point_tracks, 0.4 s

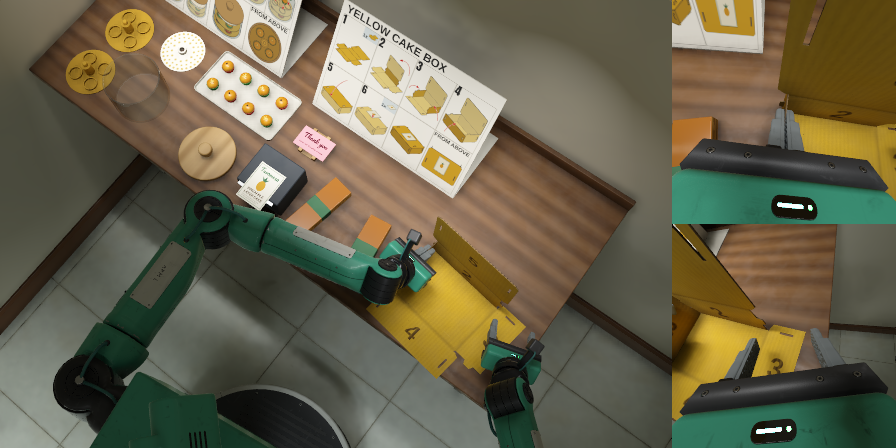R 376 230 1597, 23 -49 84, 94 33 -7, 72. L 203 62 1661, 54 -25 80, 69 67 -25, 1. Base. Camera 1670, -5 -31 -95
0: (509.5, 367.9, 1.496)
1: (490.9, 323.9, 1.600)
2: (532.2, 338.7, 1.594)
10: (401.2, 267.2, 1.565)
11: (429.9, 254.1, 1.659)
12: (423.0, 247.6, 1.664)
base: (0.000, 0.000, 0.000)

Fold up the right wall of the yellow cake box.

0: (492.0, 358.2, 1.517)
1: (487.1, 315.6, 1.623)
2: (525.4, 343.8, 1.608)
10: (401.1, 267.3, 1.565)
11: (429.7, 254.0, 1.659)
12: (423.2, 247.8, 1.664)
